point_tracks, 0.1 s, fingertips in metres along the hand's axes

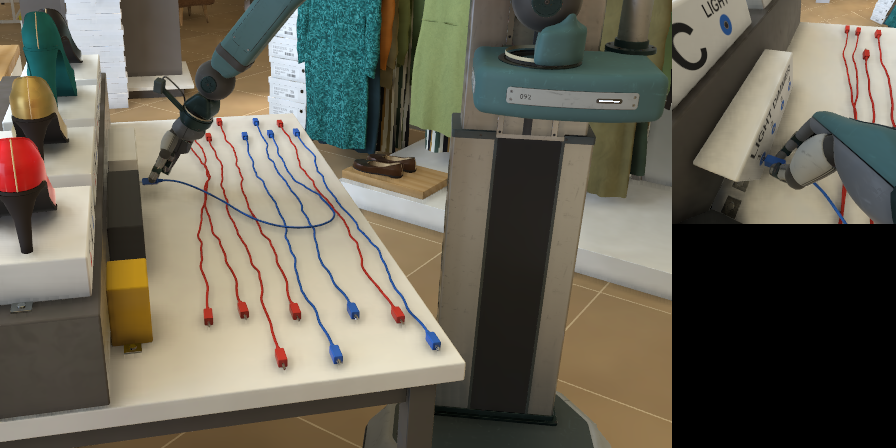R -361 -92 1634, -48 86 -17, -18 9 98, 0, tips 15 36 123, 16 57 125, 7 45 63. Base. Camera 628, 2 -91 -41
0: (183.8, 125.6, 1.654)
1: (152.5, 175.7, 1.625)
2: (152.9, 177.2, 1.644)
3 thumb: (0.015, 0.036, 0.123)
4 index: (0.016, 0.057, 0.125)
5 middle: (0.007, 0.045, 0.063)
base: (0.000, 0.000, 0.000)

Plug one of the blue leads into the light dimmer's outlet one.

0: (179.2, 125.6, 1.651)
1: (147.4, 175.7, 1.621)
2: (148.1, 177.3, 1.641)
3 thumb: (0.020, 0.063, 0.111)
4 index: (0.022, 0.029, 0.111)
5 middle: (0.006, 0.045, 0.063)
